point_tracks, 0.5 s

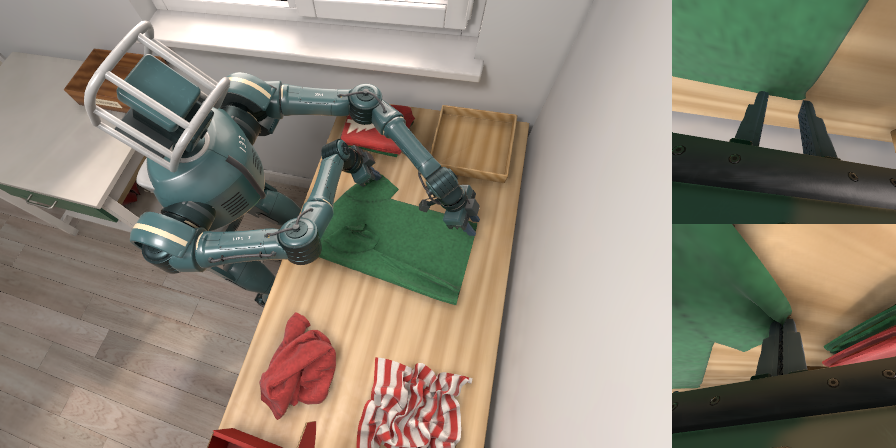R 124 -151 1200, 60 19 77, -31 -84 45, 2. L 380 3 1073, 59 50 64, 37 -87 34, 34. Base. Camera 1045, -14 -42 -89
0: (353.2, 162.3, 1.107)
1: (376.3, 177.2, 1.195)
2: (373.8, 171.7, 1.205)
10: (455.0, 201.2, 0.997)
11: (474.2, 215.9, 1.083)
12: (469.4, 232.7, 1.064)
base: (0.000, 0.000, 0.000)

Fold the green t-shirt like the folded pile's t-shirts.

0: (353.7, 163.2, 1.110)
1: (376.5, 178.0, 1.198)
2: (374.2, 173.0, 1.207)
10: (453.6, 204.9, 1.010)
11: (472.6, 219.2, 1.096)
12: (467.9, 235.8, 1.078)
